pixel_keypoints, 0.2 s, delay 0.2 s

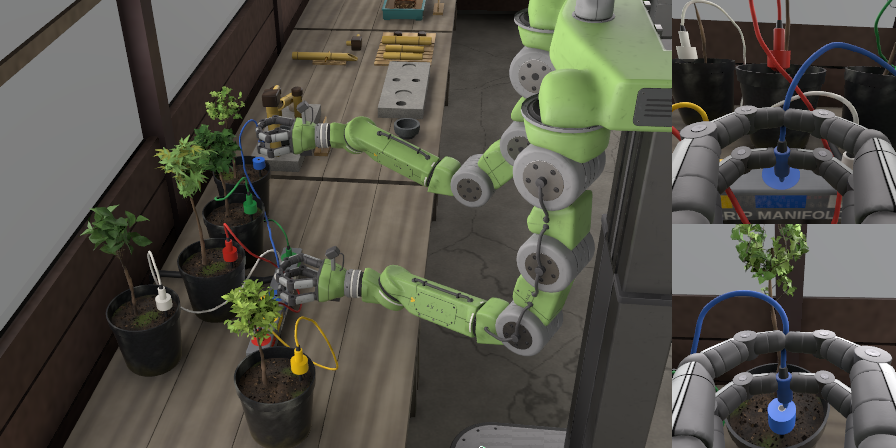R -194 -214 1974, -99 -1 13, 11 -59 80, 0, tips 20 -5 131, 18 8 132, -18 11 129, -18 -12 129. L -124 110 1724, -98 -9 16, 18 -57 80, 0, tips 18 6 131, 18 -6 133, -18 -12 129, -18 10 129. Base. Camera 1969, -4 -83 -56

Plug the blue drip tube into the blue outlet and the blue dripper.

R463373501414374502417367502t499526474i500461458m500465467r500536467 L488581502434571503432581500t501472473i500540453m500537465r500463464 B500500500
